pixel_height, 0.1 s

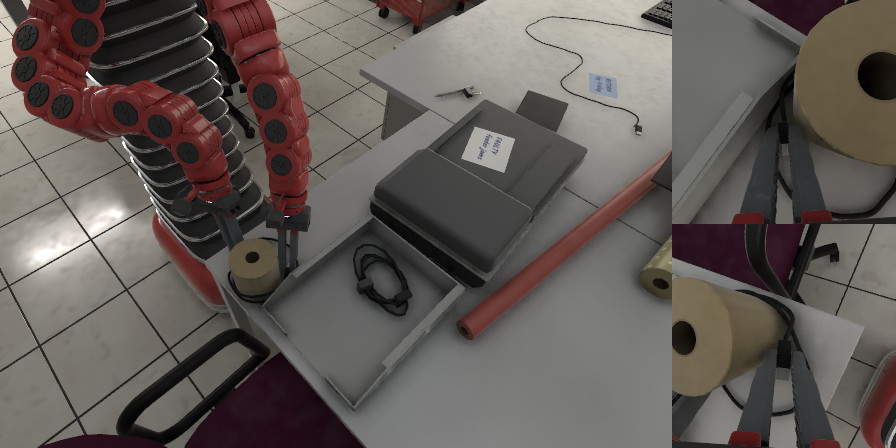R -186 684 444, 19 92 -35, -81 35 48, 14. L -83 705 417, -5 90 -44, -99 0 11, 9. Camera 730, 2 80 60, 100 -2 0

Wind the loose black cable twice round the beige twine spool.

R237250046500500500486 L286268025499500501491
